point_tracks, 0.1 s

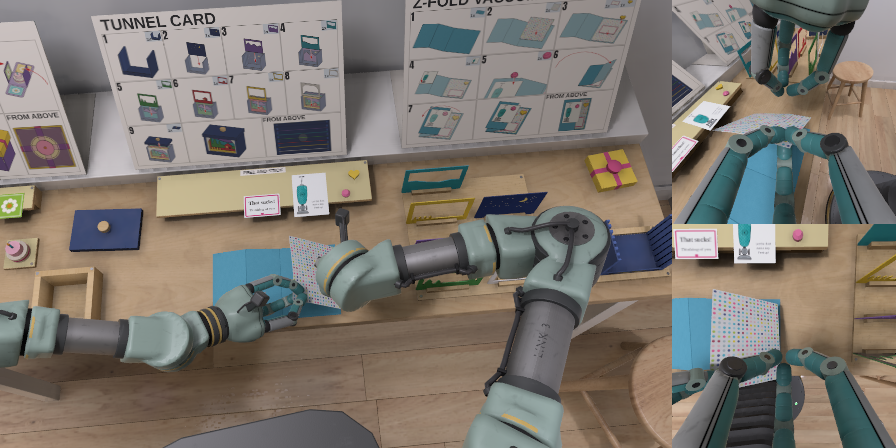R 14 87 1023, -3 8 100, 90 43 -1, 6, tips 0 -11 147, 10 5 146, -10 6 146. L -67 122 1018, 77 -22 60, 60 56 -57, 0, tips 0 9 146, 6 -2 146, -8 -4 147. Base. Camera 1081, 0 -39 -92
0: (346.3, 274.1, 0.904)
1: (336.0, 270.3, 1.024)
2: (349.8, 276.9, 1.023)
3: (0.000, -0.011, 0.147)
4: (0.010, 0.005, 0.146)
5: (-0.010, 0.006, 0.146)
10: (235.0, 316.3, 0.946)
11: (299.1, 297.9, 1.012)
12: (292.5, 290.6, 1.023)
13: (0.000, 0.009, 0.146)
14: (0.006, -0.002, 0.146)
15: (-0.008, -0.004, 0.147)
base: (0.000, 0.000, 0.000)

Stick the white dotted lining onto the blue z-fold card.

0: (337.2, 286.8, 0.927)
1: (328.1, 279.3, 1.046)
2: (341.7, 285.8, 1.047)
5: (-0.010, 0.005, 0.146)
10: (234.8, 326.2, 0.979)
11: (297.8, 303.4, 1.038)
12: (291.6, 295.4, 1.048)
13: (0.000, 0.007, 0.144)
14: (0.001, 0.000, 0.144)
15: (-0.002, -0.001, 0.144)
